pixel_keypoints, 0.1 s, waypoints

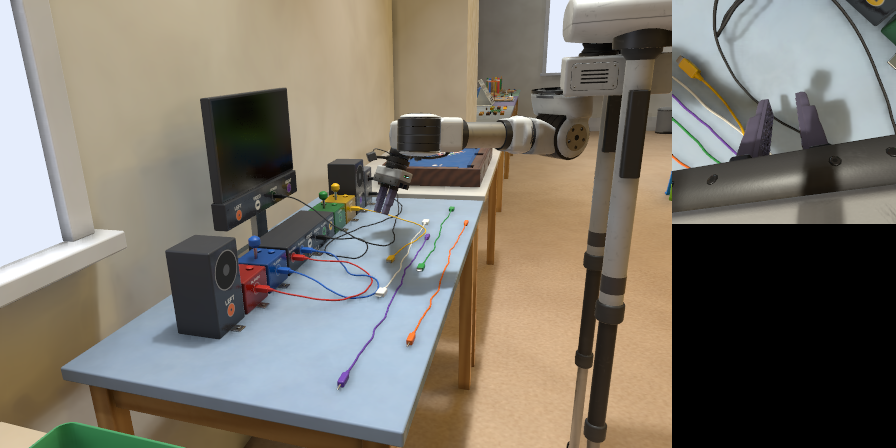R 132 -42 1498, -31 95 6, -54 -22 81, 25. Base. Camera 500, -6 -96 -29

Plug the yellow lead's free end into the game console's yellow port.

R559420477553484474542480471 B500501500
